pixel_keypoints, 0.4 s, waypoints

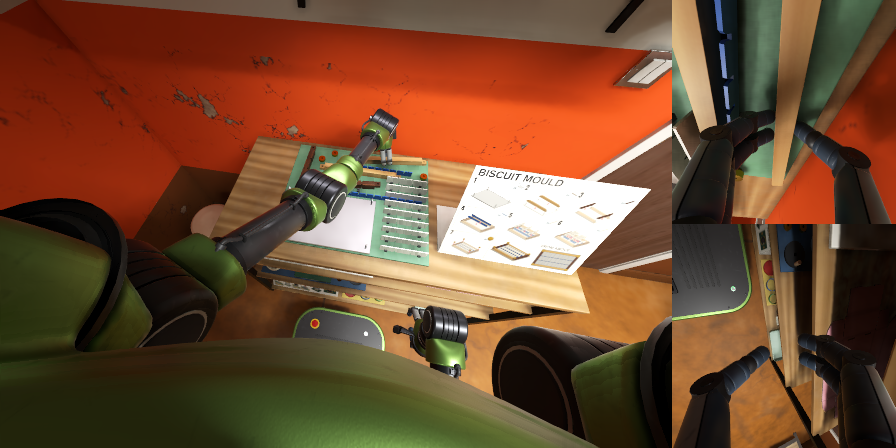R 246 317 718, 7 10 99, 16 -98 8, 31, tips 0 -25 145, 12 24 147, -12 24 147. L 207 -267 914, 26 45 85, 4 -89 46, 19, tips 0 19 146, 12 -18 147, -12 -17 147. Base. Camera 1542, 0 -46 -89

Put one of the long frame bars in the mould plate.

R587668500574660499576632501t500500500i500500500m500500500 L547367500549399495550404505t500479491i500516494m500516494 B500500500
